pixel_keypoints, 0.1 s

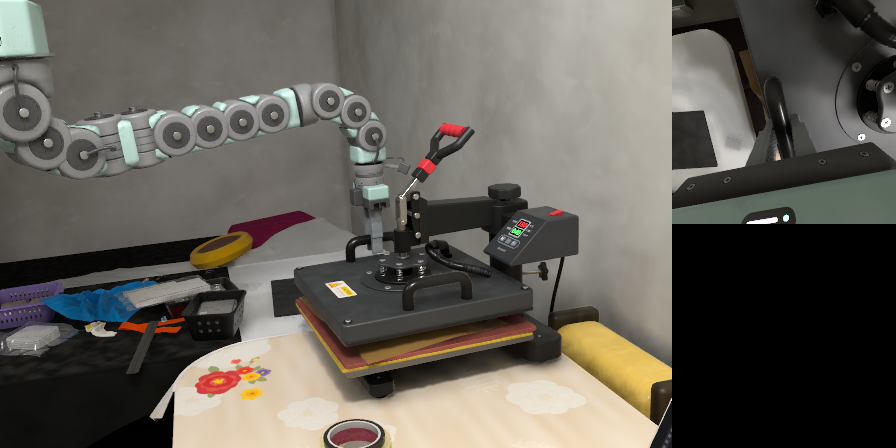R 88 50 1568, 9 97 22, 28 19 -94, 21. Base. Camera 1382, -8 -97 -24

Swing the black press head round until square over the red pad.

R534454500536528498540533504 B500500500
